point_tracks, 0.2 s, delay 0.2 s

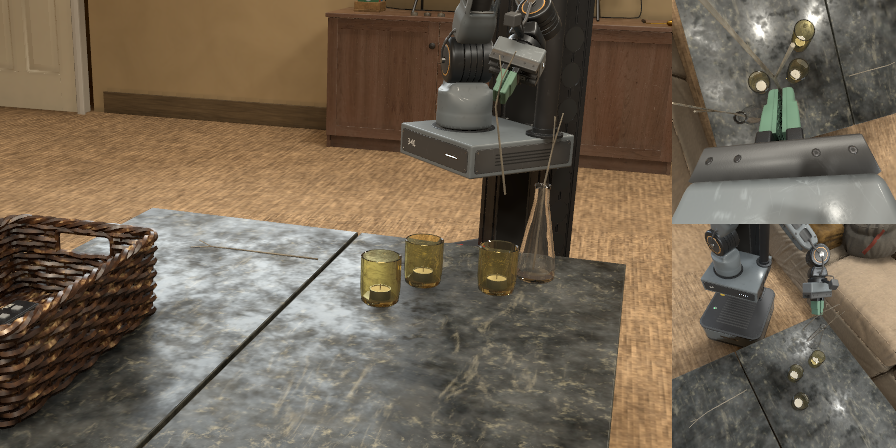R 311 -247 1737, -46 82 -34, -88 -35 33, 3. Camera 1097, 2 -95 -30
0: (524.9, 43.3, 1.778)
1: (505.8, 93.3, 1.734)
2: (494.5, 89.6, 1.741)

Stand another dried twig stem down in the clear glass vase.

0: (556.0, 25.9, 1.786)
1: (551.9, 66.4, 1.711)
2: (539.6, 62.2, 1.712)
